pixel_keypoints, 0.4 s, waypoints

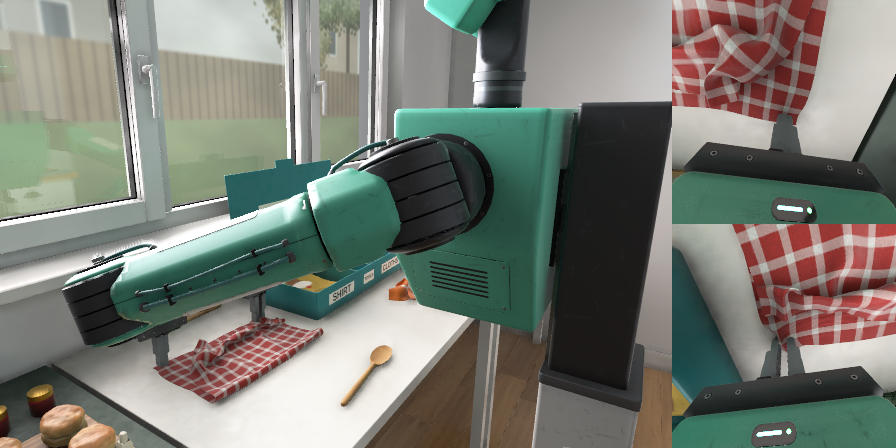R -207 245 1211, 0 97 24, -57 20 -80, 10. L -382 298 996, 0 97 24, -62 19 -76, 0. Base. Camera 543, 0 -97 -24

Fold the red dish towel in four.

R420575501425635499419640504 L323617503316701488342684518 B500500500
